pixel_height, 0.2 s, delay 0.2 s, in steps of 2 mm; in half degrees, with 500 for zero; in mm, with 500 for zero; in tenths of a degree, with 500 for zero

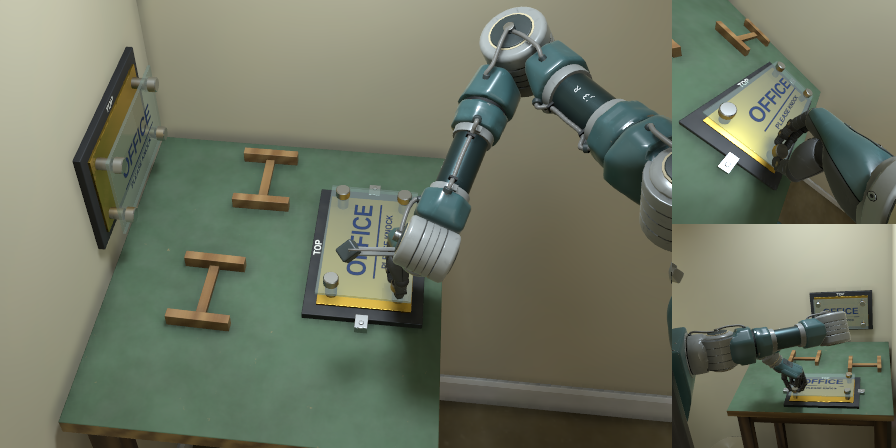R 109 1010 819, -1 100 -1, -1 1 100, 16, tips 15 29 124, 25 60 125, 6 61 125, -10 43 56, -22 42 51. Base. Camera 1919, 1 73 68, 100 -1 0

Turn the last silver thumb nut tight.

R398282454500520499485t503514496i498491497m500493498r500500500l501499500 B500500500
